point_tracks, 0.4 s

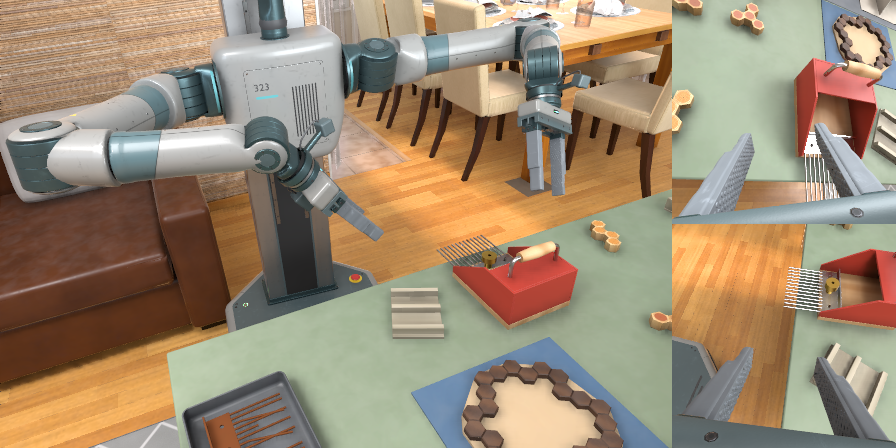R 56 -3 932, 64 47 61, 39 48 -78, 70. L 428 -74 996, -1 99 -12, -79 -8 -60, 70. Camera 653, -7 -84 -55
0: (322.8, 189.1, 0.859)
1: (354.3, 210.4, 0.968)
2: (375.2, 233.2, 0.897)
10: (544.5, 128.8, 1.010)
11: (534.7, 183.4, 0.969)
12: (558.4, 189.1, 1.023)

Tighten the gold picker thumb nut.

done
